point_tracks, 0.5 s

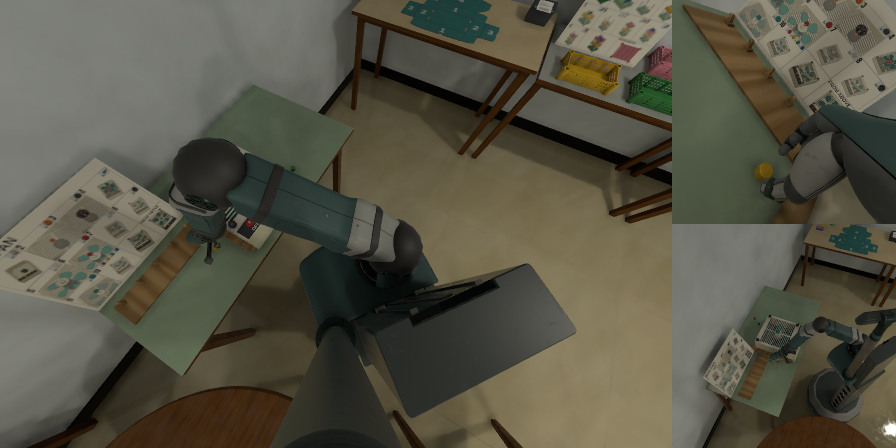R -458 76 817, 0 36 93, -98 -19 8, 22, tips 15 21 125, 15 72 126, 6 43 74. Base. Camera 1573, 0 -36 -93
0: (189.5, 233.2, 0.705)
1: (214.9, 244.9, 0.815)
2: (204.2, 242.6, 0.819)
3: (0.015, 0.021, 0.125)
4: (0.015, 0.072, 0.126)
5: (0.006, 0.043, 0.074)
base: (0.000, 0.000, 0.000)

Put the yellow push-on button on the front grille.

0: (194.1, 236.1, 0.730)
1: (217.5, 246.9, 0.840)
2: (208.1, 244.9, 0.843)
3: (0.015, 0.024, 0.124)
4: (0.014, 0.069, 0.125)
5: (0.006, 0.043, 0.075)
